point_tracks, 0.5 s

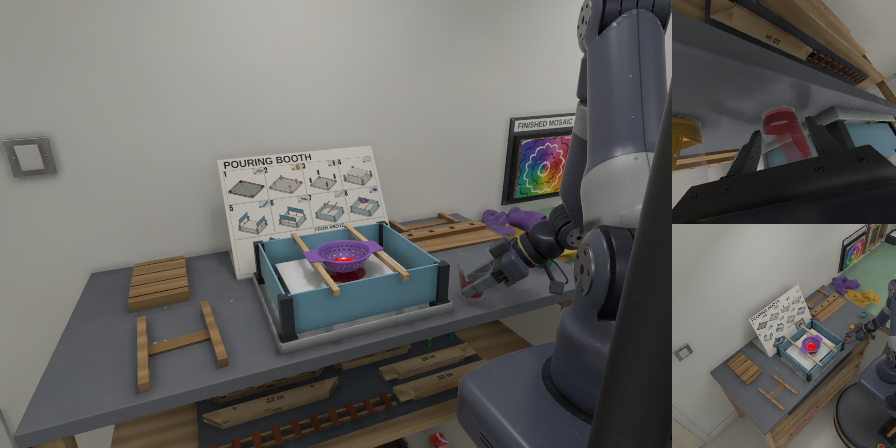R 285 126 848, -65 55 53, -42 32 -85, 62. Base. Camera 443, -4 -94 -34
0: (521.3, 253.7, 0.784)
1: (473.0, 274.4, 0.882)
2: (467.7, 291.6, 0.813)
base: (0.000, 0.000, 0.000)

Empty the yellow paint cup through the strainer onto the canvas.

0: (525.8, 248.9, 0.777)
1: (477.1, 268.5, 0.883)
2: (470.9, 289.5, 0.798)
